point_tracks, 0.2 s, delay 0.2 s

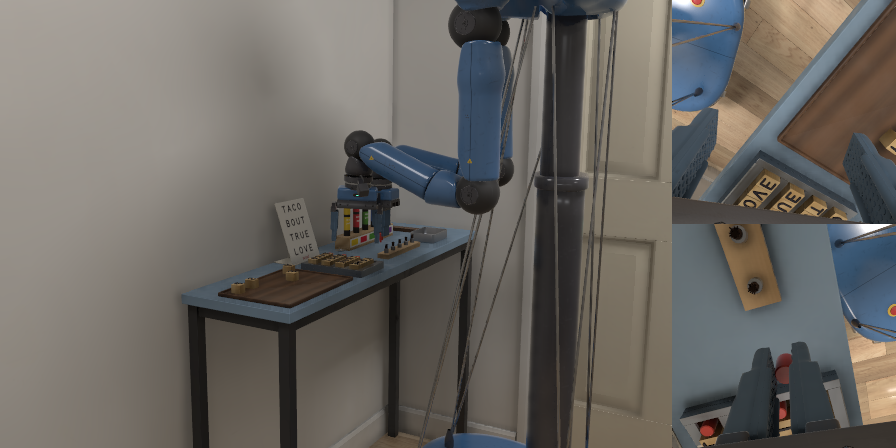R 128 20 2293, 3 98 20, 80 9 -59, 14. L 48 31 2005, -4 98 21, -100 -5 6, 94. Base. Camera 531, 0 -98 -18
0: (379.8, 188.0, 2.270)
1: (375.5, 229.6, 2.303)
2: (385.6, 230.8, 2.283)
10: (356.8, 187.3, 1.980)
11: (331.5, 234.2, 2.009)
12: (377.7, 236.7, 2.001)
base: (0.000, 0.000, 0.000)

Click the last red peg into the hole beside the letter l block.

0: (372.2, 199.2, 2.206)
1: (368.9, 242.2, 2.233)
2: (375.3, 243.0, 2.223)
10: (356.7, 187.4, 1.980)
11: (331.4, 234.2, 2.008)
12: (377.7, 236.8, 2.001)
